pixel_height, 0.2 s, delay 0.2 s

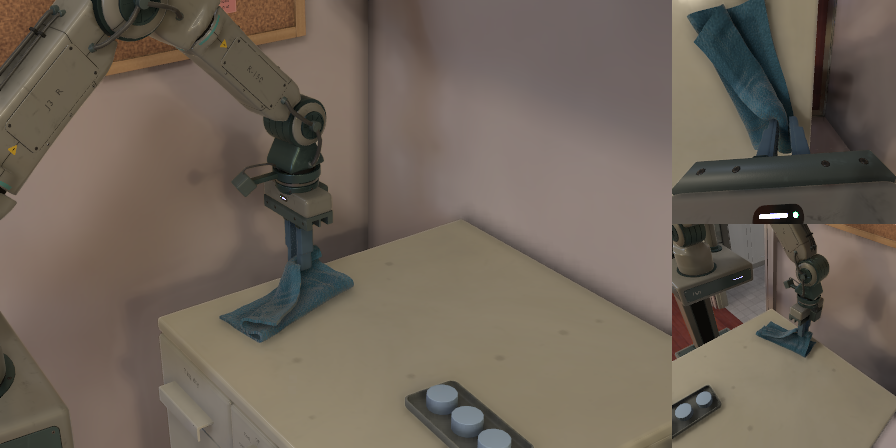R -65 786 1483, 0 100 0, -60 0 80, 14. Camera 836, -1 44 90, 100 1 0

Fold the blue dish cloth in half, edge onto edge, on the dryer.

R293261084500500500500
